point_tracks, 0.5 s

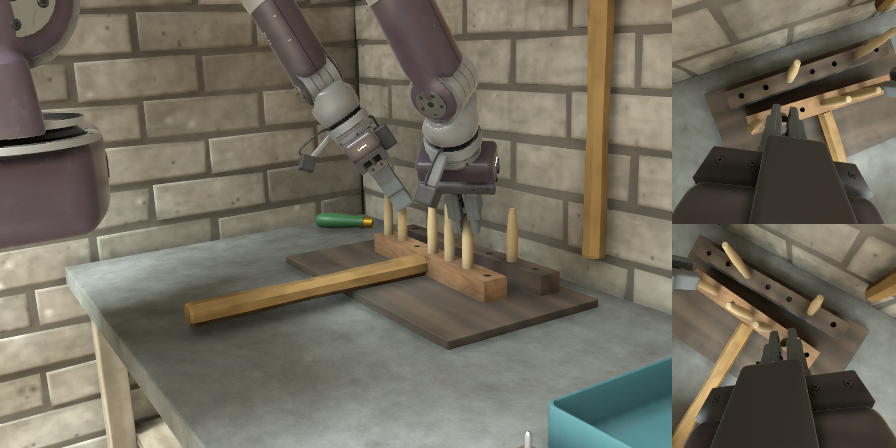R 177 -4 1003, 24 68 69, 93 3 -36, 12. L 101 -38 1157, 58 79 19, -1 24 -97, 12. Base. Camera 348, -5 -97 -23
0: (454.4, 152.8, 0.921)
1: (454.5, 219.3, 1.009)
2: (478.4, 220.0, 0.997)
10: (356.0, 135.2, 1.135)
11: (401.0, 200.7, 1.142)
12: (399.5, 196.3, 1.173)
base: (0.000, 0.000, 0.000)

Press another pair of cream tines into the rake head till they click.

0: (455.2, 148.7, 0.922)
1: (458.8, 216.7, 1.007)
2: (473.6, 217.2, 1.000)
10: (357.5, 130.7, 1.134)
11: (401.3, 196.2, 1.146)
12: (400.4, 193.6, 1.166)
